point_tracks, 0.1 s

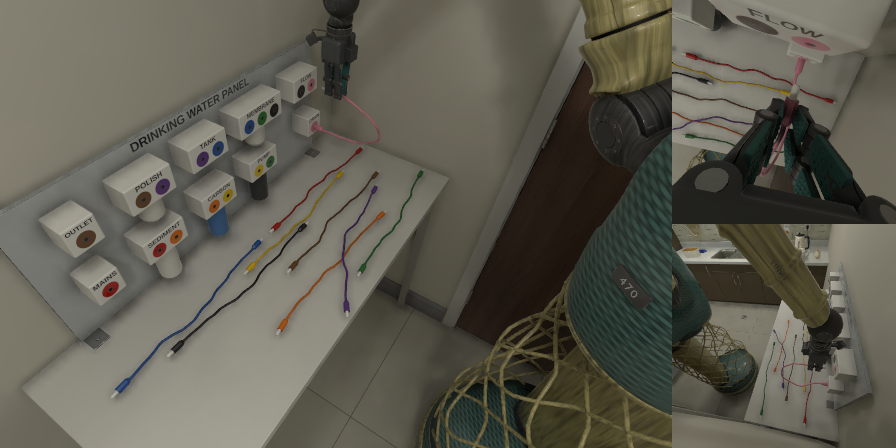R 0 -368 1113, -5 67 74, 54 -61 58, 13. Base. Camera 867, 4 -69 -72
0: (337.4, 44.4, 1.024)
1: (331.6, 90.6, 1.103)
2: (338.2, 85.6, 1.123)
base: (0.000, 0.000, 0.000)

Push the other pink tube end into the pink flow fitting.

0: (336.0, 44.0, 1.025)
1: (331.5, 89.1, 1.108)
2: (335.5, 86.1, 1.120)
